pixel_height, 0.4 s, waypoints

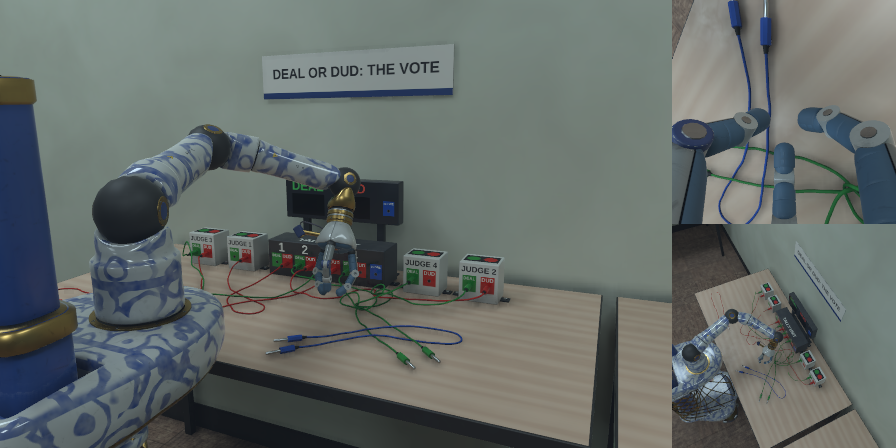R -21 403 1175, -15 86 -49, 26 51 82, 26, tips 0 -21 146, 18 11 147, -18 11 147. Base. Camera 489, 0 21 98, 100 2 0

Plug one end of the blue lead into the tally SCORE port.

R329296082491578507501t500499500i500500500m500500500 B500500500
